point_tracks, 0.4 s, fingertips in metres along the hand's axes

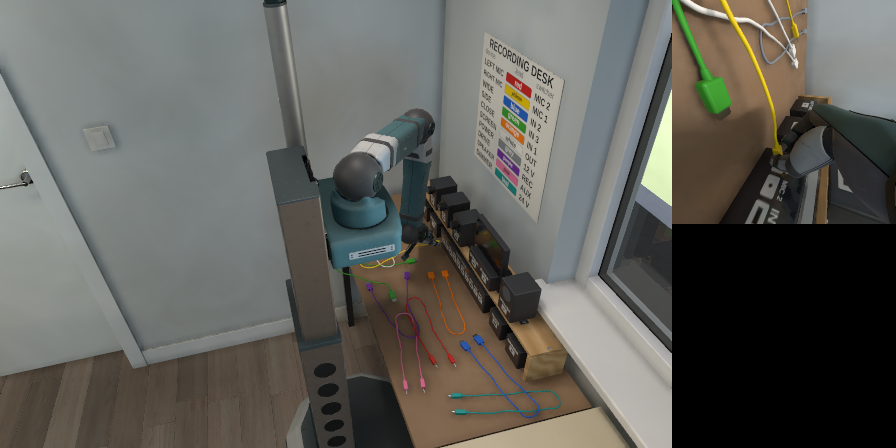R 358 64 1813, 76 43 50, -22 -55 80, 1, tips 15 36 124, 16 59 125, 7 45 63. Base. Camera 1219, -9 -79 -60
0: (411.8, 226.6, 1.753)
1: (435.5, 242.3, 1.805)
2: (433.3, 239.0, 1.822)
3 thumb: (0.015, 0.036, 0.124)
4 index: (0.016, 0.059, 0.125)
5 middle: (0.007, 0.045, 0.063)
base: (0.000, 0.000, 0.000)

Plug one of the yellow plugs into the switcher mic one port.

0: (413.1, 226.0, 1.755)
1: (436.8, 241.8, 1.806)
2: (434.7, 238.7, 1.822)
3 thumb: (0.016, 0.043, 0.122)
4 index: (0.017, 0.051, 0.122)
